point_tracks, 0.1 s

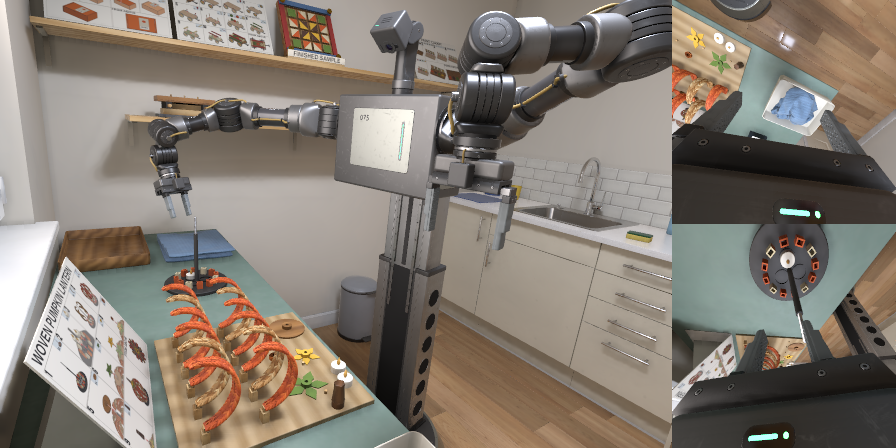R -535 -37 1315, 27 96 1, 56 -16 81, 49. L 206 13 624, -7 96 25, 70 23 -68, 110. Base. Camera 598, 7 -96 -25
0: (170.1, 178.6, 1.314)
1: (170.5, 213.7, 1.287)
2: (188.4, 210.8, 1.343)
10: (473.0, 156.9, 0.593)
11: (500.6, 241.5, 0.580)
12: (426.8, 222.0, 0.668)
base: (0.000, 0.000, 0.000)

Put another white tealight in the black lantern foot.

0: (166.3, 180.3, 1.256)
1: (165.7, 217.1, 1.228)
2: (185.4, 214.0, 1.282)
10: (472.8, 157.1, 0.593)
11: (500.4, 241.8, 0.579)
12: (426.5, 222.2, 0.667)
